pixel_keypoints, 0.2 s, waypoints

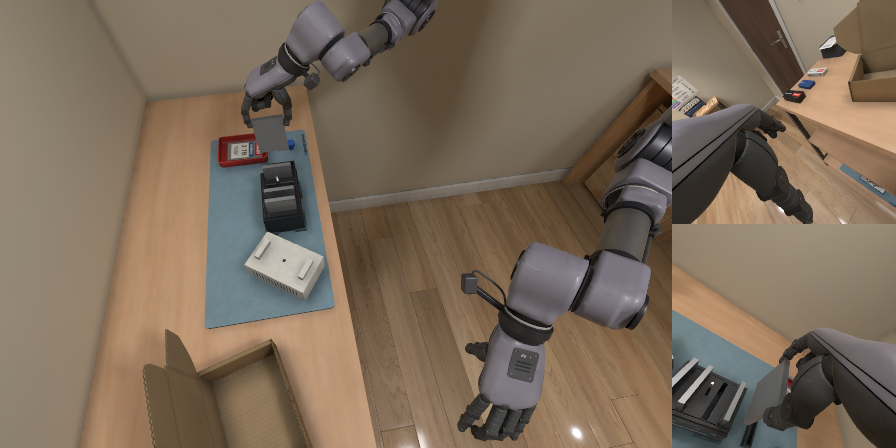R -152 -231 748, -8 53 85, -100 1 -10, 42, tips 15 8 124, 24 86 126, 5 44 63, -12 42 56, -27 39 51. L 213 256 531, -9 57 82, 23 -79 57, 96, tips 15 12 123, 26 -105 124, 5 -106 125, -16 -106 122, -40 -102 103. Base. Camera 749, 0 -53 -85

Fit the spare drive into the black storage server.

R424297473443369476420369478t505530495i498471495m500500500r500500500l500500500 L671715501633685501633801501 B500500500
